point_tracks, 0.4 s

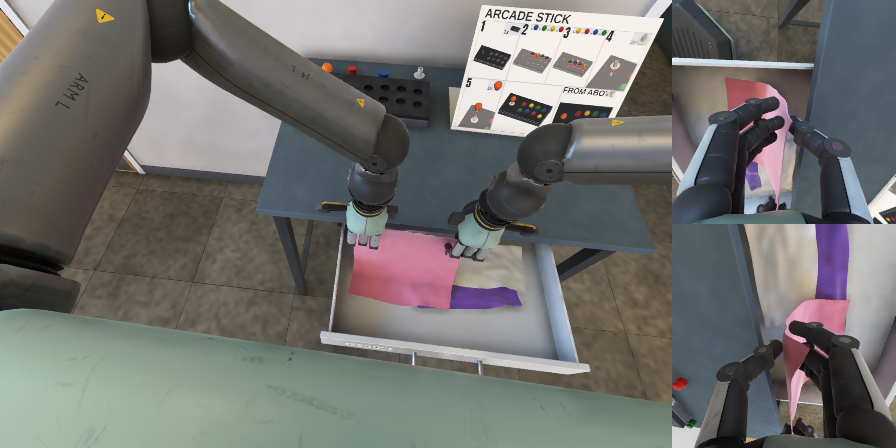R 268 35 687, 2 34 94, -14 93 -34, 0, tips 0 -10 145, 23 15 146, 0 7 146, -23 14 146. L 62 13 702, 2 35 94, 14 -93 34, 0, tips 0 10 145, 23 -14 146, 0 -7 145, -23 -14 146. Base. Head 8 60. Camera 1477, 0 -50 -87
0: (482.4, 220.0, 0.574)
1: (459.2, 235.1, 0.690)
2: (459.1, 243.9, 0.683)
3: (0.000, -0.010, 0.145)
4: (0.023, 0.015, 0.146)
5: (0.000, 0.007, 0.146)
6: (-0.023, 0.014, 0.146)
10: (366.9, 207.5, 0.590)
11: (363.4, 224.6, 0.706)
12: (362.4, 233.1, 0.699)
13: (0.000, 0.010, 0.145)
14: (0.023, -0.014, 0.146)
15: (0.000, -0.007, 0.145)
16: (-0.023, -0.014, 0.146)
base: (0.000, 0.000, 0.000)
head: (0.139, 1.045)

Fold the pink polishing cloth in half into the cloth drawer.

0: (482.5, 219.9, 0.574)
1: (459.3, 235.0, 0.690)
2: (459.2, 243.8, 0.683)
3: (0.000, -0.008, 0.144)
5: (0.000, 0.004, 0.144)
10: (366.8, 207.5, 0.589)
11: (363.4, 224.6, 0.705)
12: (362.3, 233.1, 0.699)
13: (0.000, 0.008, 0.144)
14: (0.023, -0.015, 0.146)
15: (0.000, -0.004, 0.144)
head: (0.137, 1.042)
